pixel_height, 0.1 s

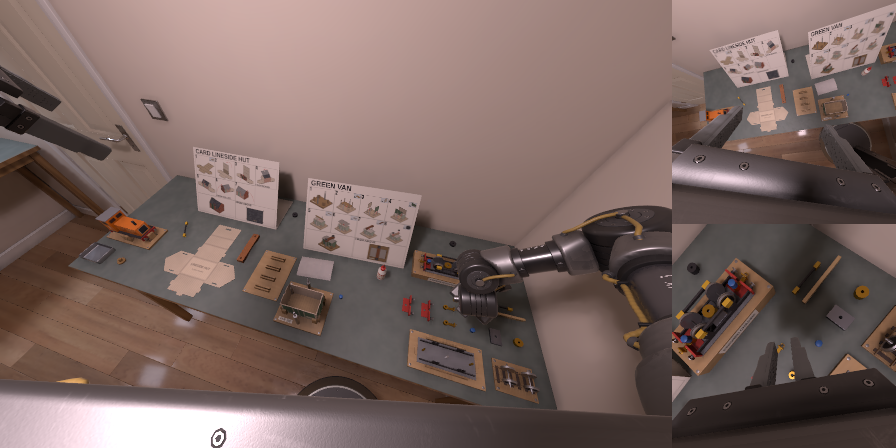R 419 703 265, 41 87 28, 58 -1 -82, 20. L -353 141 293, 8 86 51, 76 28 -58, 110. Base. Camera 806, 0 76 65, 100 0 0

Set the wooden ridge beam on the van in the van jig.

R486305087500540500500 L068123664
